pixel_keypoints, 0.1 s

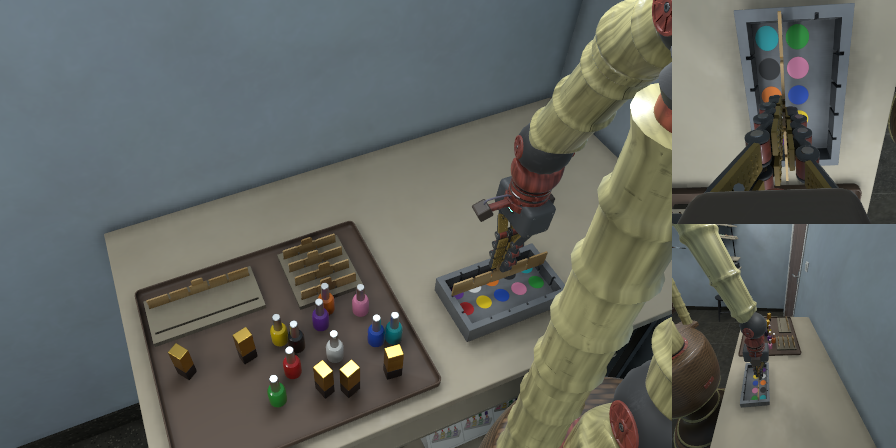R 304 66 1133, -1 65 76, 37 71 -60, 2. Base. Camera 1011, -3 -65 -76

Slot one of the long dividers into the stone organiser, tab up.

R681489501663548500668559503
